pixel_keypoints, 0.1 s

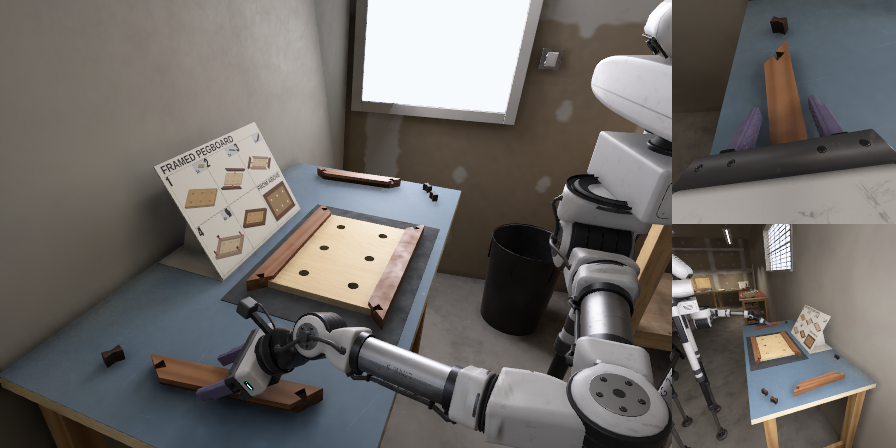R -203 256 714, -81 42 42, 21 -46 86, 65. Base. Camera 1407, 3 -88 -48

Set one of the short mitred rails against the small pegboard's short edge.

R432694500374739525386709477 B500500500
